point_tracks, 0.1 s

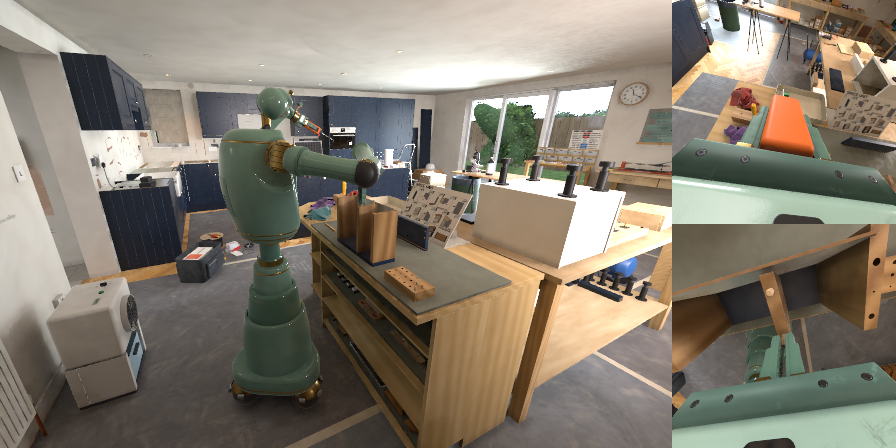R 116 -103 1248, 1 95 32, 42 28 -86, 6. L -145 -616 1790, 79 32 53, 44 31 -84, 42. Base. Camera 1431, -1 -95 -32
0: (361.4, 172.9, 1.210)
1: (359.5, 199.3, 1.260)
2: (362.5, 200.6, 1.237)
10: (296.2, 116.9, 1.726)
11: (314.2, 126.8, 1.763)
12: (310.5, 126.6, 1.816)
base: (0.000, 0.000, 0.000)

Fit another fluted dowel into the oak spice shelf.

0: (361.4, 173.9, 1.211)
1: (359.9, 200.4, 1.258)
2: (362.2, 201.3, 1.241)
10: (296.1, 116.8, 1.725)
11: (313.8, 126.6, 1.767)
12: (310.8, 126.5, 1.811)
